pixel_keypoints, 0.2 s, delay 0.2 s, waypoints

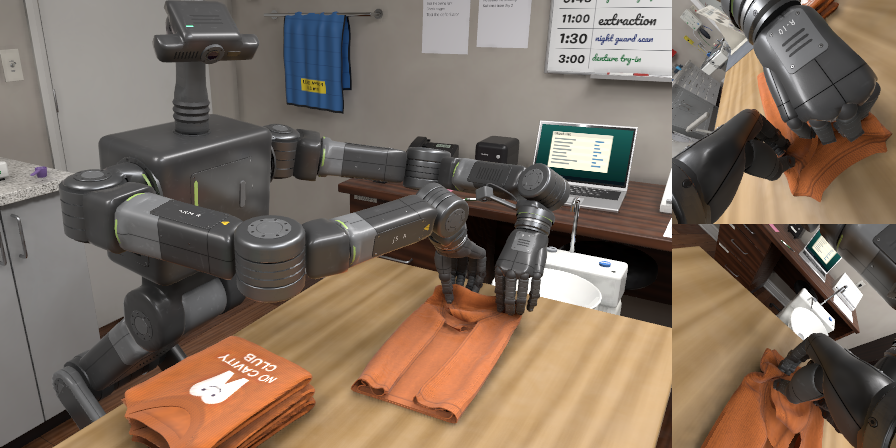R 216 128 1131, 5 95 32, 51 -30 81, 3, tips 15 34 125, 20 52 126, 7 52 126, -13 49 123, -28 49 110. L 302 145 1084, -3 93 37, 50 -31 81, 3, tips 15 -32 125, 21 -49 125, 3 -50 126, -12 -47 122, -28 -49 110. Base. Camera 543, -2 -94 -34

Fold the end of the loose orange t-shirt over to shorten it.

R612494480610589483613584480t505537481i499480490m498489494r501498499l500501500 L675509480667601478664607482t505460481i497522489m502512493r500499500l500500500 B500501500
